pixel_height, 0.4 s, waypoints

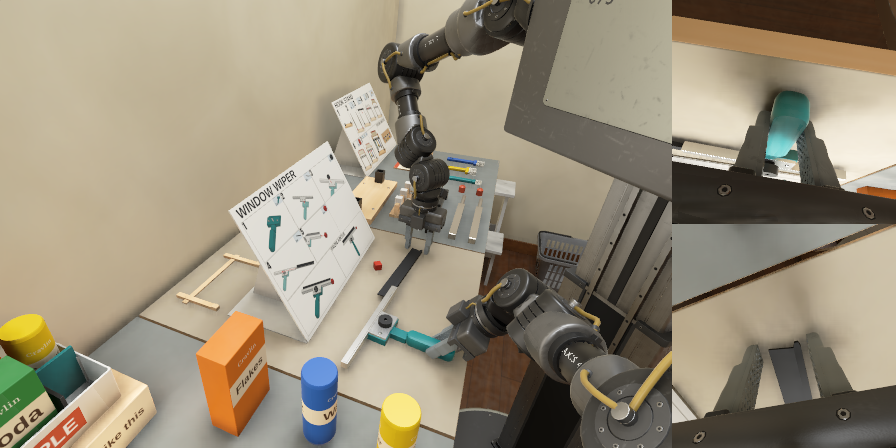R 232 579 870, -1 100 0, 87 1 -50, 42. L 205 576 522, -49 83 27, -48 0 -87, 25. Base. Camera 594, 1 51 86, 100 -2 0

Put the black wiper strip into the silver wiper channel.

R423244015500500499500 L435345018501500500476 B500500500
